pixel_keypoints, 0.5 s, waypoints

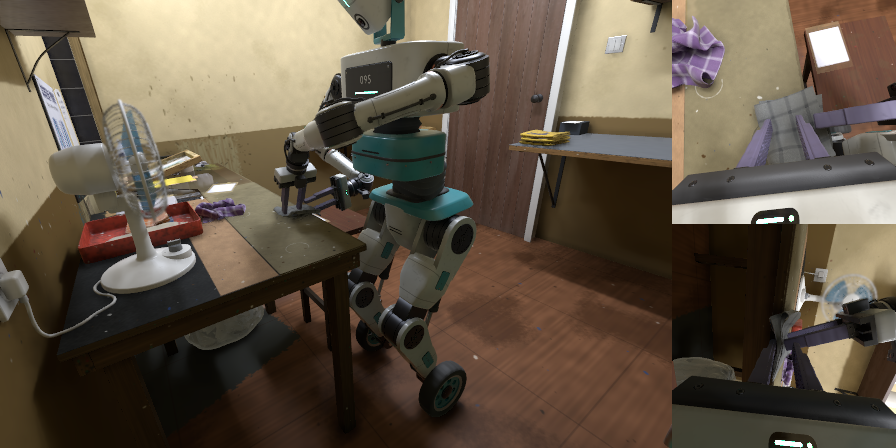R -98 -65 1149, -82 39 -41, -19 -87 -45, 30. L -154 -56 1116, -18 71 68, 84 -24 48, 44. Base. Camera 1134, -6 -92 -38

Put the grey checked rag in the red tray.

R499454501474479498470464503 L458435501463473501447479501 B500500500
